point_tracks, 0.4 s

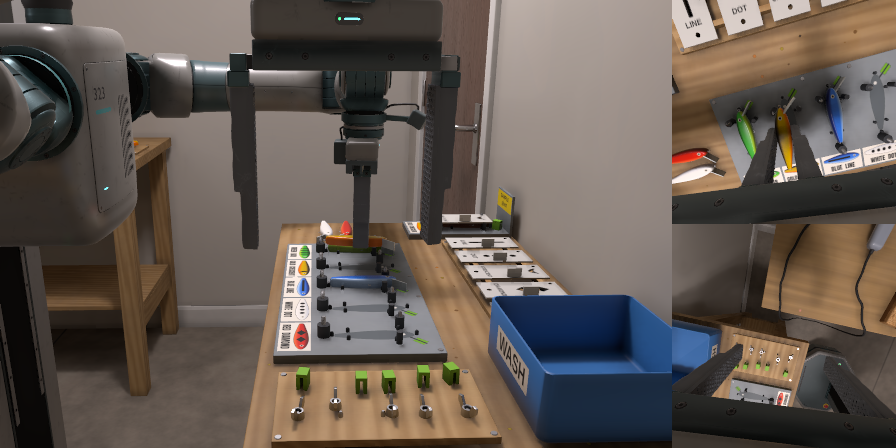R 5 3 462, -1 96 28, -99 2 -11, 128. L 41 22 978, -1 96 29, -8 28 -96, 23. Base. Camera 350, 0 -96 -28
0: (343.3, 66.1, 0.428)
1: (435.1, 224.9, 0.469)
2: (244.3, 229.2, 0.454)
10: (361.8, 163.7, 0.944)
11: (359.6, 240.3, 0.958)
12: (360.5, 232.3, 0.998)
base: (0.000, 0.000, 0.000)

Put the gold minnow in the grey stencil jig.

0: (343.5, 66.2, 0.428)
1: (435.2, 225.1, 0.469)
2: (244.4, 229.3, 0.454)
10: (365.5, 173.3, 0.936)
11: (365.1, 249.9, 0.952)
12: (363.1, 242.6, 0.987)
